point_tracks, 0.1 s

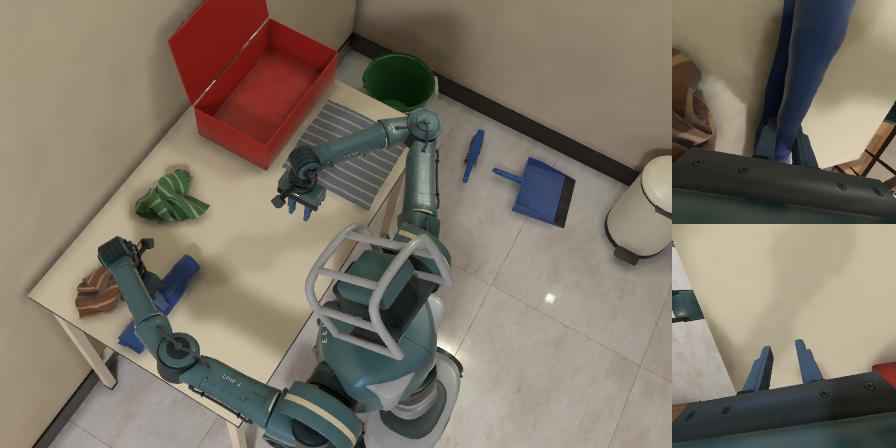R -93 -30 1903, -9 54 84, -88 -44 19, 32. L -433 194 1829, 30 62 73, 81 23 -53, 19. Base. Camera 1758, 7 -47 -88
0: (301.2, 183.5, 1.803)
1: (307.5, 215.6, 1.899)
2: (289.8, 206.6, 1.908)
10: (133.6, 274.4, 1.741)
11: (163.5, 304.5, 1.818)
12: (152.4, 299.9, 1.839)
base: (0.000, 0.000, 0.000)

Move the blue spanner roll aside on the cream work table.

0: (301.3, 183.5, 1.803)
1: (307.6, 215.6, 1.898)
2: (289.8, 206.6, 1.908)
10: (133.7, 274.4, 1.741)
11: (162.2, 304.0, 1.820)
12: (153.7, 300.4, 1.836)
